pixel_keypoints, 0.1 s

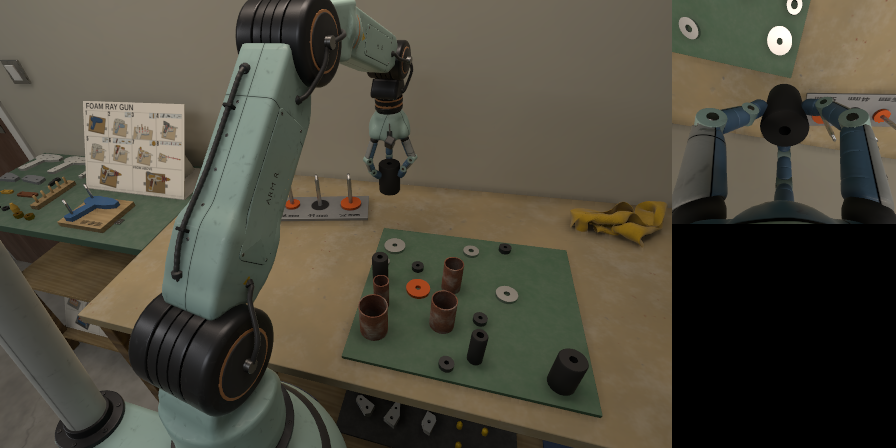R 129 -131 908, 10 78 62, -81 -29 50, 44, tips 0 -30 146, 27 16 146, -26 15 146. Base. Camera 664, -9 -78 -62

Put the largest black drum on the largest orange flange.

R535336538545408540528402531t500521492i474485487m525485487 B500500500
